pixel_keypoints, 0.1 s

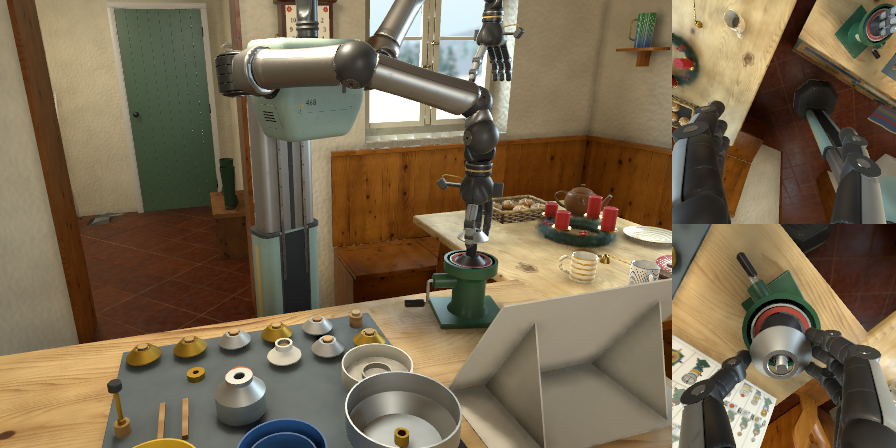R 330 24 1157, 2 94 34, 44 -31 84, 69, tips 0 -47 145, 23 32 147, 0 40 147, -23 32 146. L 448 -435 1419, 2 95 32, -78 21 -60, 126, tips 0 76 145, 23 -74 147, 0 -74 147, -23 -74 147. Base. Camera 607, -2 -95 -31

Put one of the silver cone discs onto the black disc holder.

R639444502632523507638508497t500505500i500497499m500499500r500497500 L653214501635280501664278501 B500500500
